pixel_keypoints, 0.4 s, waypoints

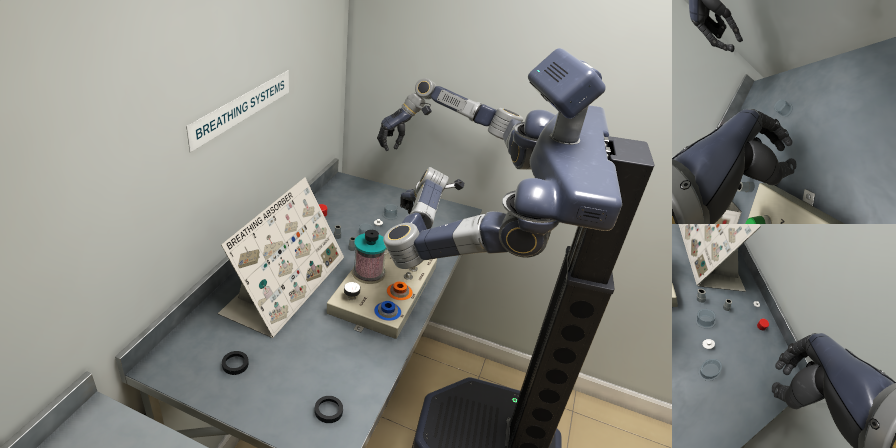R 203 -286 2000, -3 83 55, -98 8 -18, 19, tips 15 30 124, 24 65 126, 7 64 125, -10 40 66, -21 39 60. L 266 -23 1813, -4 81 58, 24 57 -78, 19, tips 15 -30 124, 23 -64 125, 6 -64 125, -10 -40 66, -22 -39 59. Base. Camera 1928, 3 -83 -56

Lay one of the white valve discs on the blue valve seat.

R557337501560382502548383501t500500500i500500500m500500500r500500500l500500500 L583442501582494499576482503t500500500i500500500m500500500r500500500l500500499 B526420619
